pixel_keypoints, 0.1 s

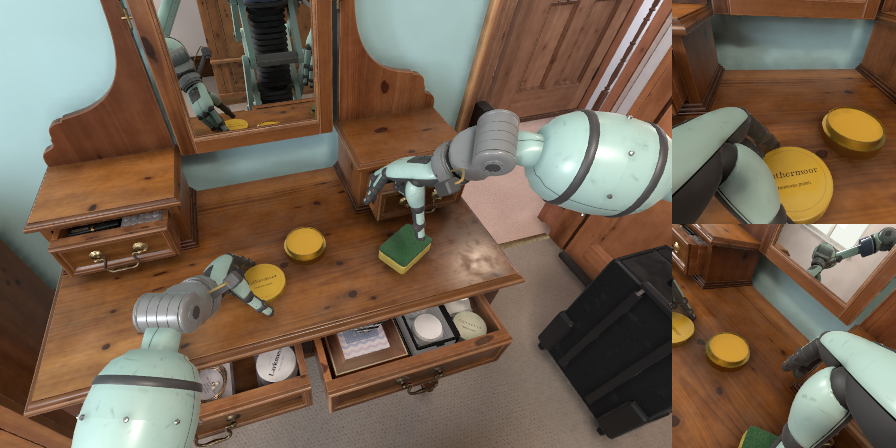R 101 -17 641, -10 71 69, -65 -57 49, 96, tips 15 -13 123, 24 104 125, 7 106 126, -10 40 66. L -143 114 679, 53 40 75, 42 64 -64, 69, tips 15 10 123, 16 -105 124, 6 -43 73, -10 -40 65. Camera 1350, 0 -68 -73

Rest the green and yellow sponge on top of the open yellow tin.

R582396506596504514546458507t500500500i500501500m500500500r500500500 L371560500429621497416563503t500502500i500499500m500500500r500500501
